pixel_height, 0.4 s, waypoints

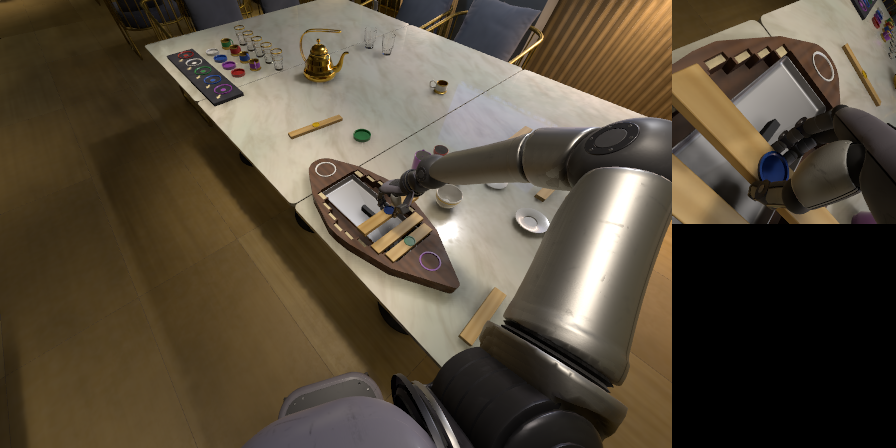R 144 569 447, 8 99 -10, -63 13 77, 28, tips 14 18 106, 18 59 105, 3 58 105, -8 34 55. Base. Head -15 55. Camera 674, 0 82 57, 100 0 0

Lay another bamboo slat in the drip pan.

R388211094498499499485t499511498i500497499m500494498r500500500 B500500500
